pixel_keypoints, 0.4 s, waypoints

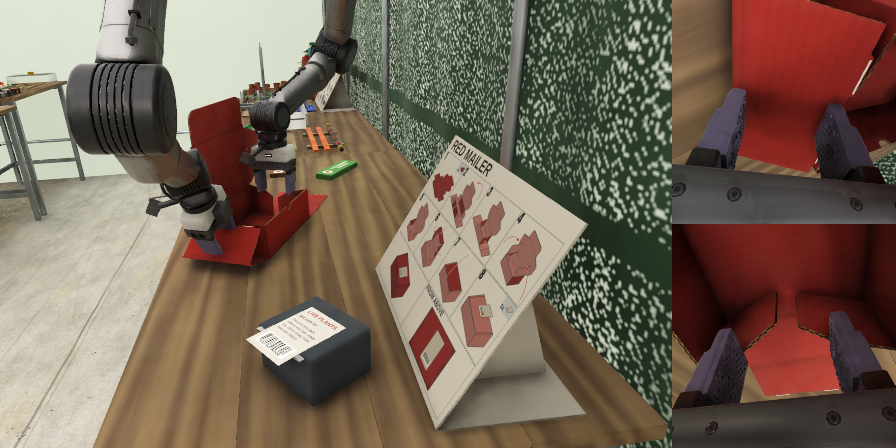R -149 -93 1242, 4 92 38, -95 -9 30, 67. L -237 25 1012, 17 66 73, 26 -75 61, 57. Base. Camera 1277, -4 -92 -39

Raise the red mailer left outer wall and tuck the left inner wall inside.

R436377504458450502423446504 L358461492390495500370553484 B500500500
